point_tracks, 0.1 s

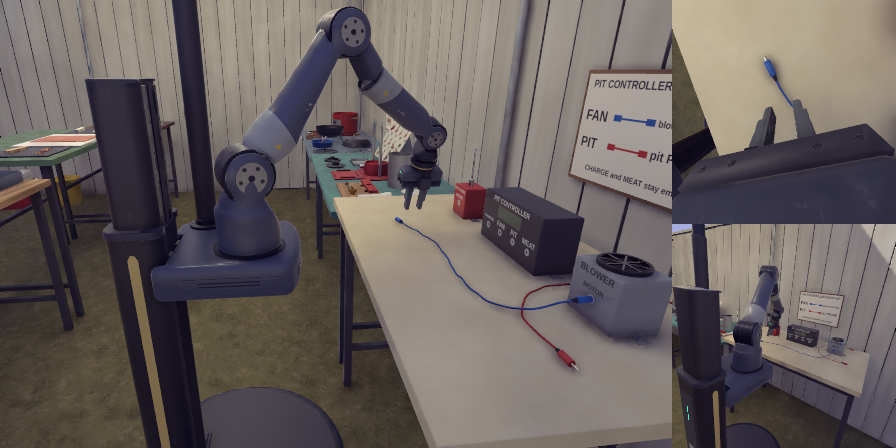R 224 -57 1195, -8 80 60, 98 -4 20, 27. Base. Camera 438, 1 -94 -35
0: (420.7, 167.2, 1.123)
1: (404.4, 203.7, 1.190)
2: (419.7, 203.2, 1.199)
base: (0.000, 0.000, 0.000)

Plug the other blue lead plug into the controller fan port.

0: (414.6, 168.7, 1.156)
1: (397.9, 203.8, 1.223)
2: (412.1, 202.6, 1.237)
